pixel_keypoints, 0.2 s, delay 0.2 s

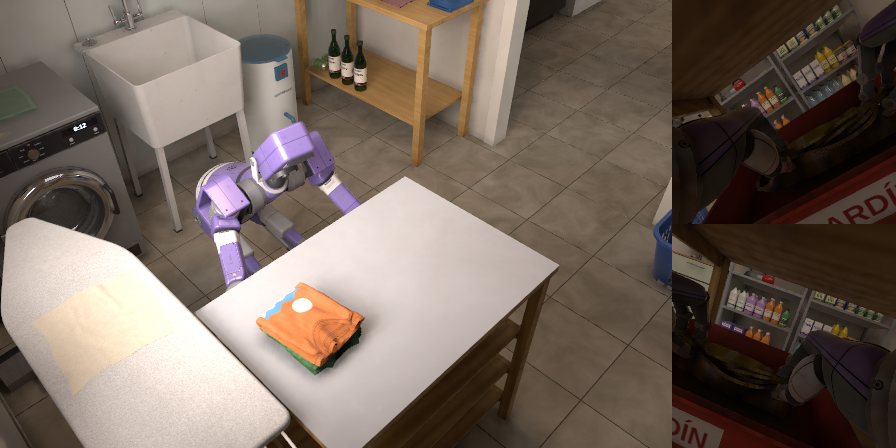R 173 348 1897, 58 69 43, 57 3 -82, 5, tips 16 31 126, 22 51 126, 7 51 126, -13 47 122. L 282 274 1974, 35 89 28, -57 -3 82, 1, tips 16 -36 126, 21 -53 126, 8 -52 127, -13 -47 121. Base. Camera 2102, -3 -74 -67

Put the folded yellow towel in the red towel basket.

R533628500551663500554664504t503541481i495475487m497487492r500500500 L573576500583623500585624504t504460479i498522489m497514493r500500500
